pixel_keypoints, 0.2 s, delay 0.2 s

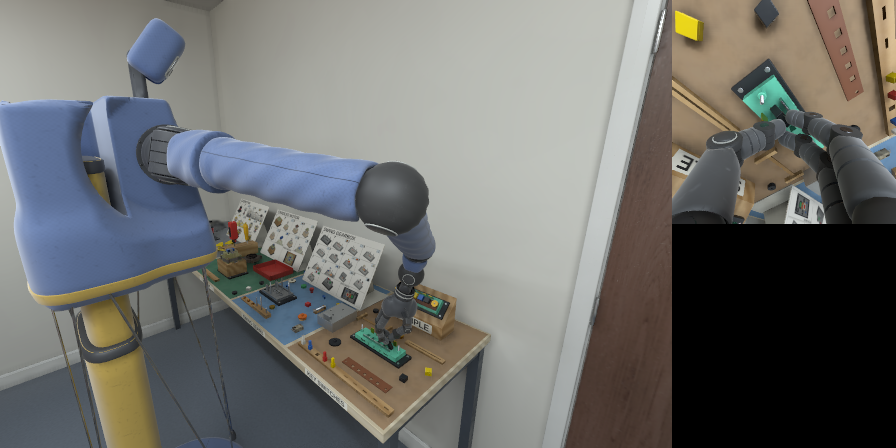R 178 377 1069, -17 87 46, -98 -13 -12, 0, tips 0 -9 175, 15 11 177, -15 3 175. Base. Camera 720, -1 -96 -26

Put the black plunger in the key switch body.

R576636495558670500554667498t500510495i500487494m500496499 B500500500
